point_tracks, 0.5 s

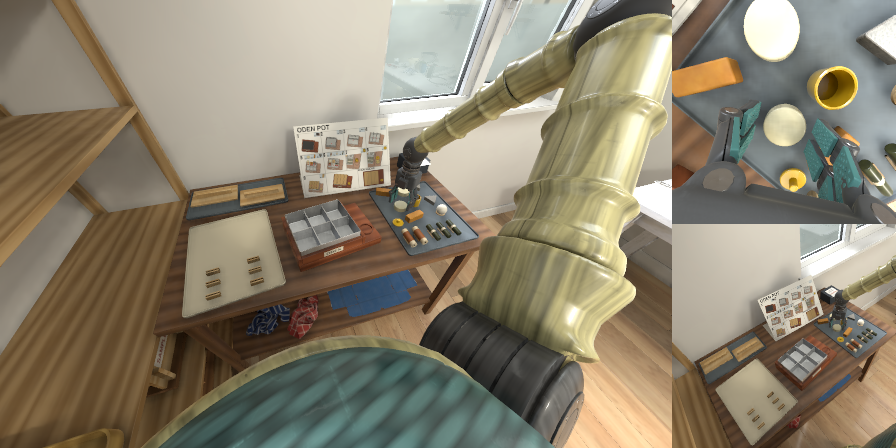R 277 -96 943, 0 70 72, 75 48 -46, 69. Head -33 46. Camera 651, 0 -70 -72
0: (407.4, 176.1, 0.857)
1: (391.6, 195.8, 0.964)
2: (410.3, 204.9, 0.923)
head: (-0.570, 0.798)

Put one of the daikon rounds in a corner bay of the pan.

0: (407.3, 177.7, 0.860)
1: (391.6, 197.2, 0.967)
2: (410.2, 206.3, 0.926)
head: (-0.568, 0.798)
